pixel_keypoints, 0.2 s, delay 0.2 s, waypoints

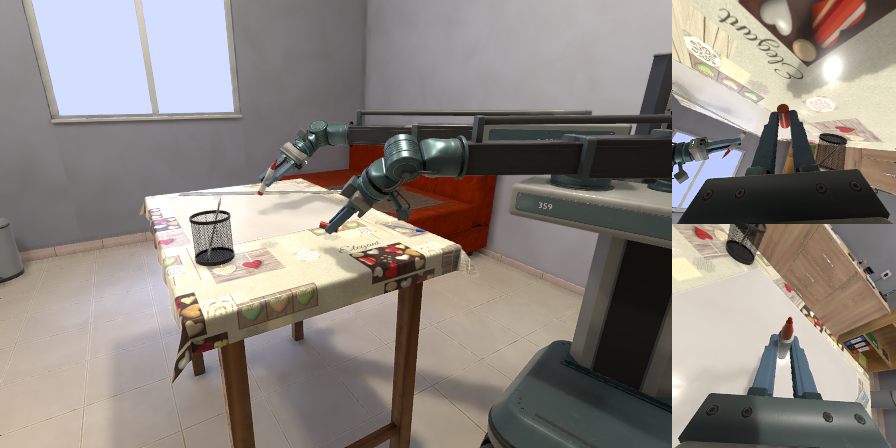R -205 -128 1057, -65 67 -36, -76 -60 25, 16. L -7 2 809, -54 50 68, -31 62 -71, 15. Camera 325, -1 -95 -33

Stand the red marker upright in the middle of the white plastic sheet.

R452397530429437528424432527 L531458514496512499498506489
